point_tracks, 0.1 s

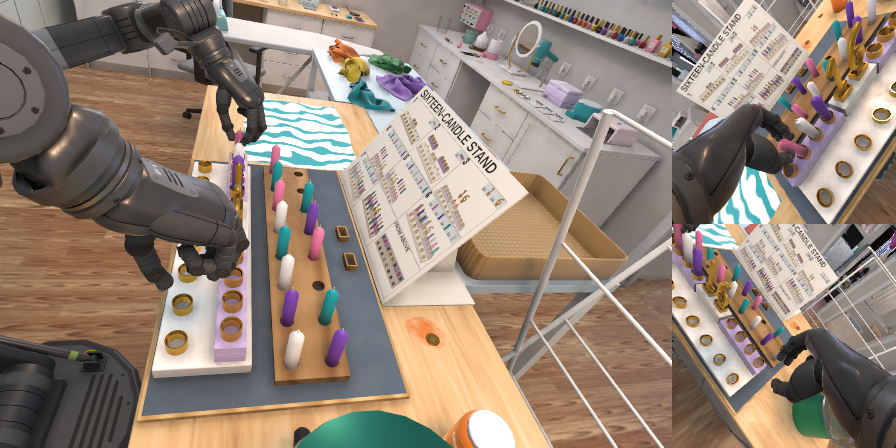R -146 46 365, -20 76 62, 80 -24 55, 29, tips 15 25 124, 24 69 125, 7 69 125, -10 40 66, -21 39 59. L -194 -174 737, -19 76 62, -95 -30 8, 13, tips 15 -34 124, 24 -61 125, 6 -63 125, -10 -43 56, -22 -42 51. Base. Camera 508, 20 -76 -62
0: (180.4, 165.6, 0.291)
1: (161.0, 277.5, 0.352)
2: (212.0, 262.2, 0.379)
3: (0.015, 0.025, 0.124)
4: (0.024, 0.069, 0.125)
5: (0.007, 0.069, 0.125)
6: (-0.010, 0.040, 0.066)
7: (-0.021, 0.039, 0.059)
10: (239.3, 74.9, 0.663)
11: (229.9, 133.4, 0.739)
12: (245.4, 138.1, 0.736)
13: (0.015, -0.034, 0.124)
14: (0.024, -0.061, 0.125)
15: (0.006, -0.063, 0.125)
16: (-0.010, -0.043, 0.056)
17: (-0.022, -0.042, 0.051)
base: (0.000, 0.000, 0.000)

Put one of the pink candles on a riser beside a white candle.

0: (180.8, 166.2, 0.291)
1: (161.2, 277.9, 0.352)
2: (212.3, 262.5, 0.379)
10: (239.3, 76.8, 0.665)
11: (229.5, 134.7, 0.741)
12: (245.8, 139.7, 0.738)
13: (0.015, -0.032, 0.124)
16: (-0.011, -0.042, 0.056)
